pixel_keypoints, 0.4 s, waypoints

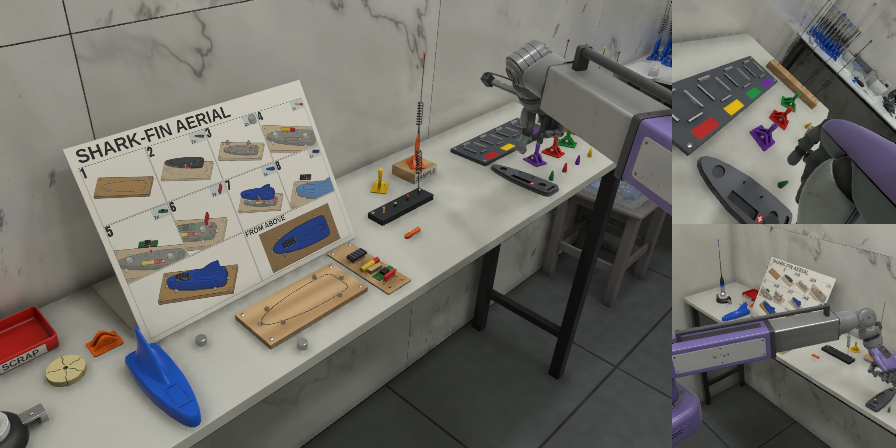R 407 -160 1262, -2 85 52, 70 -36 62, 33, tips 15 12 111, 15 83 112, 6 37 87, -9 32 78, -19 32 70. Base. Camera 629, 0 -84 -54

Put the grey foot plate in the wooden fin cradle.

R698357537679440534694428535t500500500i500500500m500500500r500500500l500500501 B500500500
